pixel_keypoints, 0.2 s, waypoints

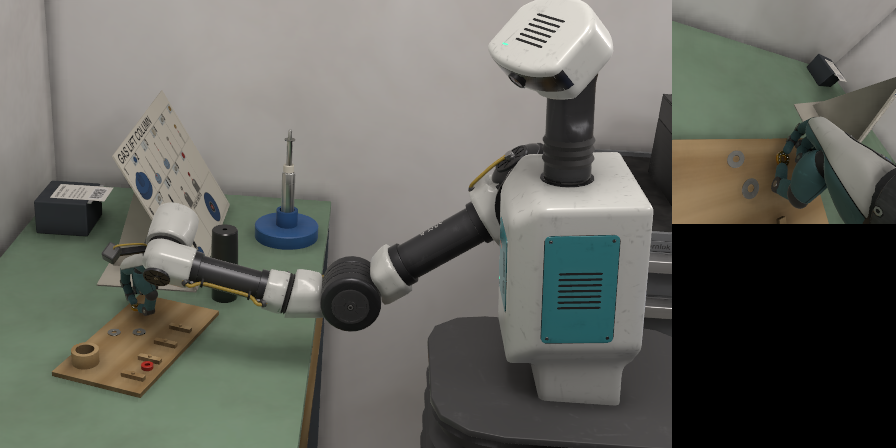R -349 153 1751, -5 91 41, -59 -36 72, 7, tips 18 31 106, 18 62 108, 6 44 63, -10 41 57, -22 41 51. Base. Camera 1692, 5 -91 -41

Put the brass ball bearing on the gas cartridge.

R313508502316602504311596501t501509496i502490496m500500500r499500500l500500500 B500500500
